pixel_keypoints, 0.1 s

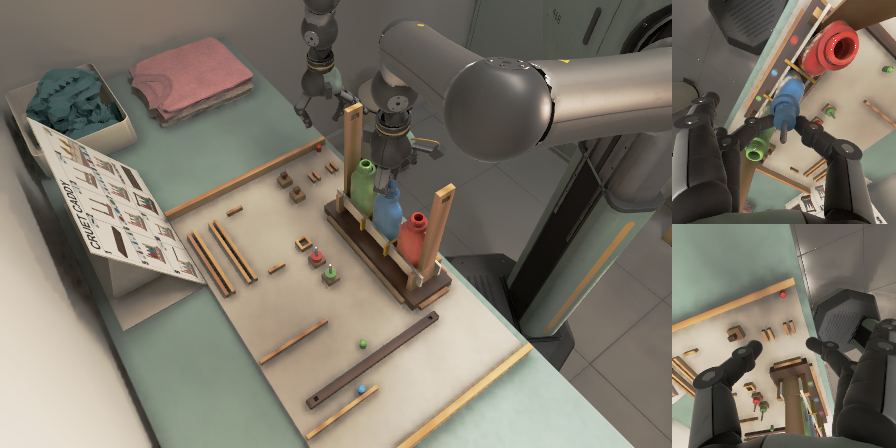R -33 -256 1183, 0 61 80, 94 -27 20, 51, tips 0 -35 145, 23 100 132, 0 34 147, -23 102 129. L 105 -81 963, 5 57 82, -42 76 -50, 18, tips 0 19 144, 23 -78 145, 0 -16 146, -23 -77 145. Base. Camera 949, -1 -60 -80

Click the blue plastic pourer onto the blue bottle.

R484279501470348500500337501t500500500i500503497m500501500r500500500 L554377505549446509553434500t500479491i500500500m500532484r500501501 B500500500
